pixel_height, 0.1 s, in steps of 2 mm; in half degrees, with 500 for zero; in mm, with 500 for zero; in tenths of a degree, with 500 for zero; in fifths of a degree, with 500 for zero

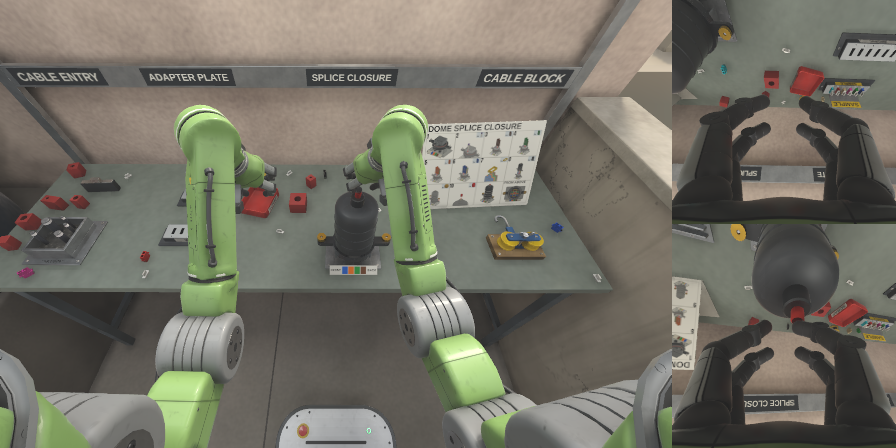R 71 490 519, -14 86 48, -97 -1 -25, 21, tips 18 -20 146, 18 17 142, -18 20 146, -18 -21 146. L -189 468 481, 0 87 50, -100 0 0, 32, tips 18 24 147, 18 -24 147, -18 -24 147, -18 24 147. Base. Head 0 52. Camera 1601, 0 79 62, 100 0 0

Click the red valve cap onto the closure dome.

R363187542498500498509t500499500i500509508m500500500r500501500 L255184566500500500500t500500500i500500500m500501500r500499500 B500500500
